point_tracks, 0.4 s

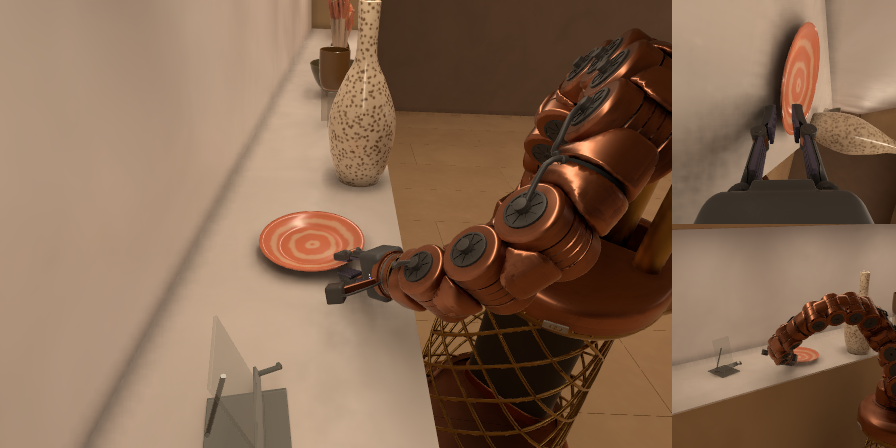R 17 70 708, -50 -2 87, -23 -96 -15, 20. Camera 469, 3 -84 -54
0: (388.1, 272.6, 0.604)
1: (347.7, 275.1, 0.711)
2: (342.4, 252.8, 0.705)

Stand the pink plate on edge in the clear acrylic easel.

0: (376.5, 264.4, 0.623)
1: (339.1, 268.5, 0.731)
2: (333.7, 246.7, 0.725)
